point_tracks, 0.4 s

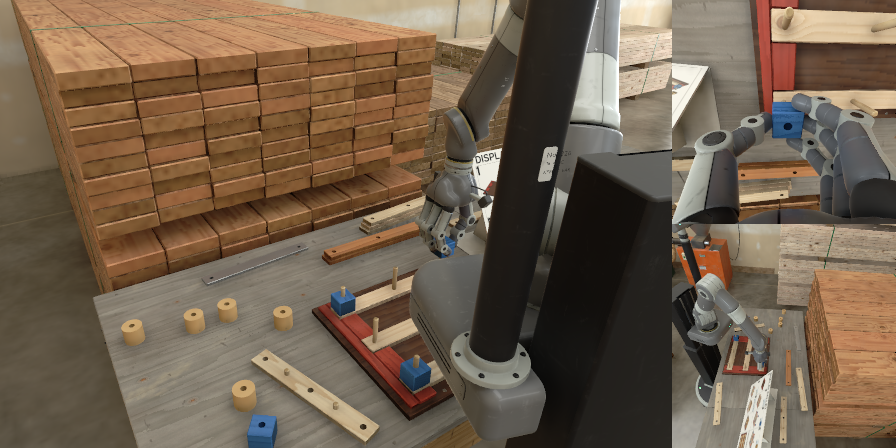R 257 39 1159, -6 89 45, -87 18 -46, 34, tips 0 -26 176, 30 18 176, 0 32 179, -30 15 175. Base. Camera 701, 0 -88 -48
0: (452.4, 192.6, 1.106)
1: (452.7, 237.2, 1.172)
2: (435.1, 241.6, 1.147)
3: (0.000, -0.026, 0.176)
4: (0.030, 0.018, 0.176)
5: (0.000, 0.032, 0.179)
6: (-0.030, 0.015, 0.175)
base: (0.000, 0.000, 0.000)

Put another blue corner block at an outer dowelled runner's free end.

0: (452.0, 198.1, 1.112)
1: (449.6, 242.8, 1.175)
2: (437.1, 246.0, 1.157)
3: (0.000, -0.012, 0.172)
4: (0.030, 0.017, 0.176)
5: (0.000, 0.008, 0.171)
